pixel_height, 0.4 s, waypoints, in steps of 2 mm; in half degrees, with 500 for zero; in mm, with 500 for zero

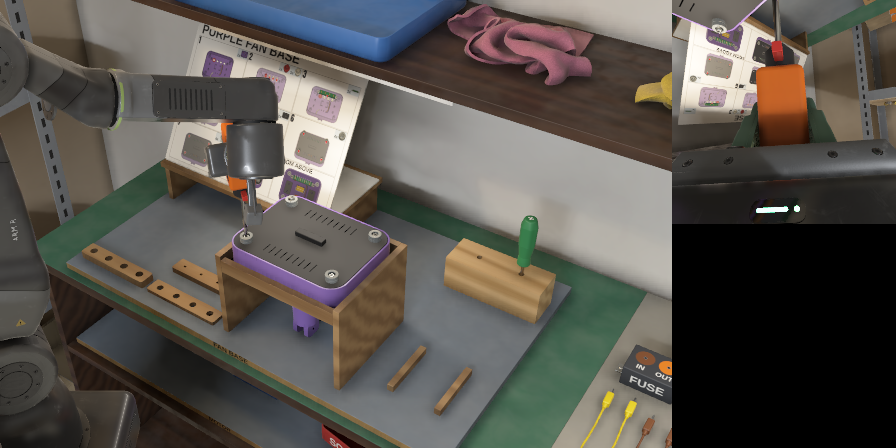R -162 756 1162, -22 56 80, -96 1 -27, 42. Camera 1908, 0 61 79, 100 1 0

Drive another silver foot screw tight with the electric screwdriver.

R236155578499488500490
